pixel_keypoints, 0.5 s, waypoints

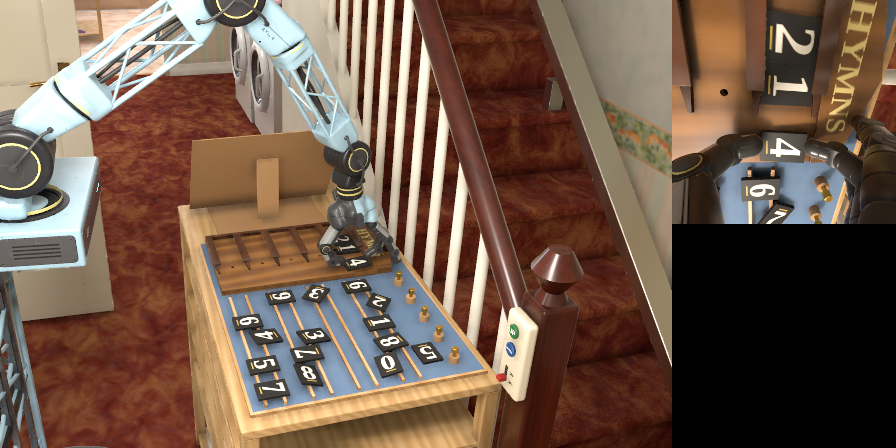R 46 86 1792, 8 87 49, 94 -22 25, 49, tips 0 -38 160, 30 95 176, 0 35 161, -30 95 176. Camera 936, 3 -89 -46

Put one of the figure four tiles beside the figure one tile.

R515487500504556499533545500t500498503i500499500m500502503r500500500
